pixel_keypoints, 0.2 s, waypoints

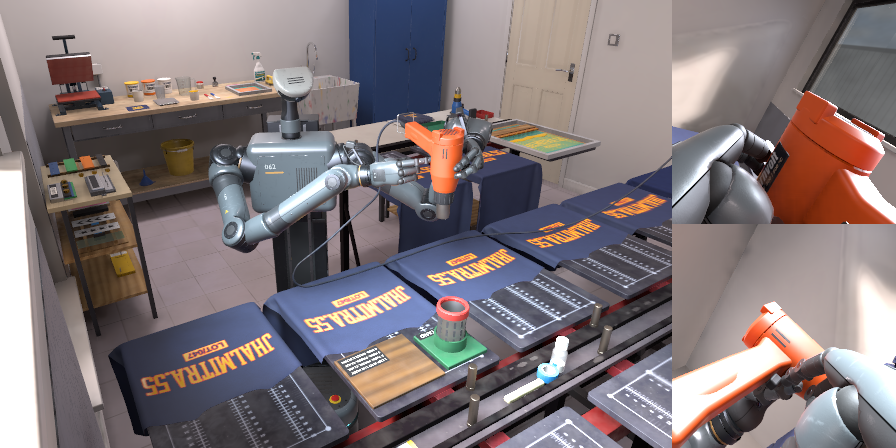R 229 -170 1409, 91 -23 34, 39 21 -90, 71, tips 17 -13 122, 29 105 123, 6 44 75, -13 40 67. L 289 -146 1319, -81 53 -24, -42 -27 87, 74, tips 19 -4 124, 28 -99 126, 6 -90 125, -14 -43 56. Base. Camera 937, -2 -90 -44

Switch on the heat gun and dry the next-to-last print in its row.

R541412507570398506587401507t500500500i500501500m500501500r500500500 L644379499601410494619418505t508450488i499517503m500522496r500500500 B500500500
